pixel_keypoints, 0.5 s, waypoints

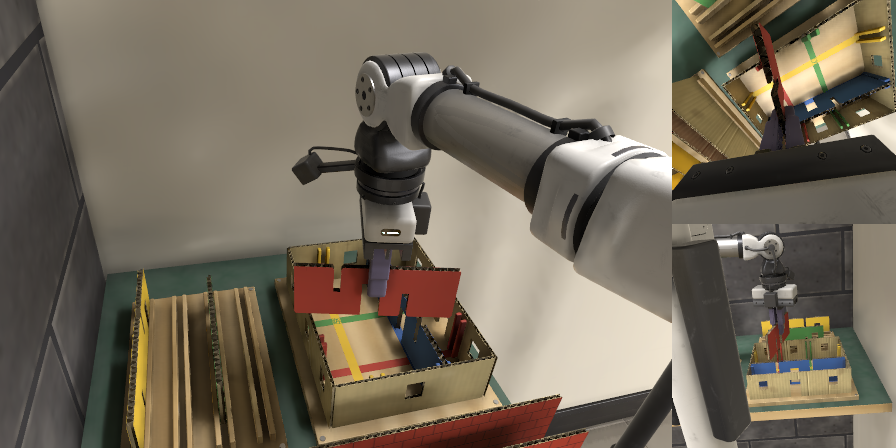R 47 67 583, -5 84 55, 0 -55 84, 6. Base. Camera 521, 6 -83 -55

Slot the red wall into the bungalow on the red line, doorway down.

R577462506568603513561587502 B500500500
